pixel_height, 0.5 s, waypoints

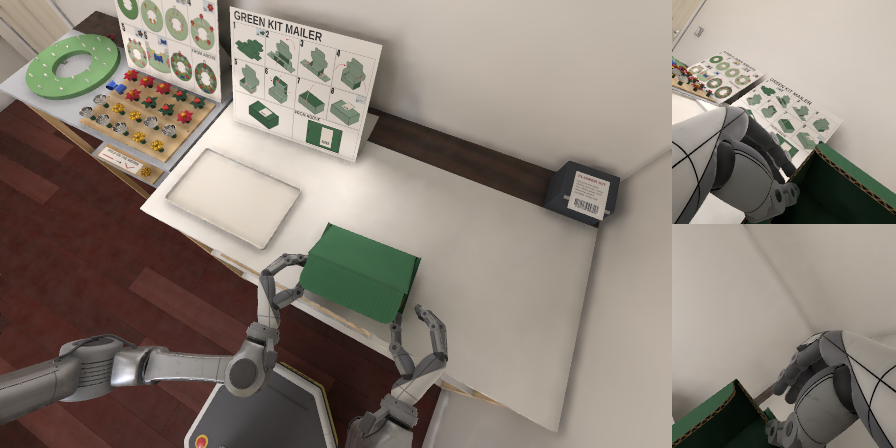R 116 617 77, -16 21 96, 94 -26 21, 27, tips 15 29 134, 25 72 135, 6 72 135, -12 73 131. L -89 624 184, 78 20 60, 54 27 -80, 4, tips 17 -42 133, 24 -64 135, 6 -61 134, -11 -60 131. Base. Camera 728, -4 91 41, 100 4 0

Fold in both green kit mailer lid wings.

R444300141493490513537t497480500i500520500m500520500r500520500 L308265102500500501496t502498499i500503499m501500500r500500500 B500500500
